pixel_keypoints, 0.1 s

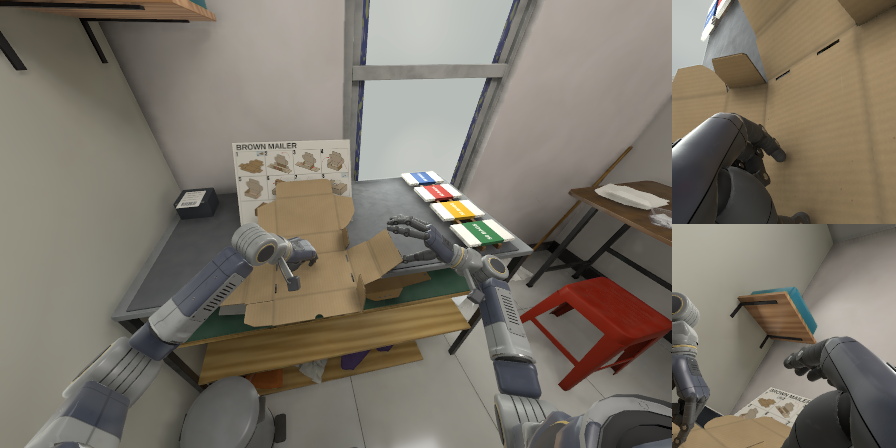R 157 53 586, -90 7 42, -30 -81 -51, 96, tips 15 -13 123, 21 104 125, 4 106 126, -12 107 122, -28 103 103. L -104 133 658, -18 62 76, -76 40 -51, 33, tips 15 -15 124, 15 -84 125, 6 -44 74, -10 -40 66, -21 -39 60. Base. Camera 1353, 0 -79 -62

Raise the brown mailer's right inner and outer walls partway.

R601510446552540453544485448t501500500i500501500m500499500r500500500l499502499 L466538513454578506472562514t503510500i501499500m500500501r500500500l500499500 B500500500
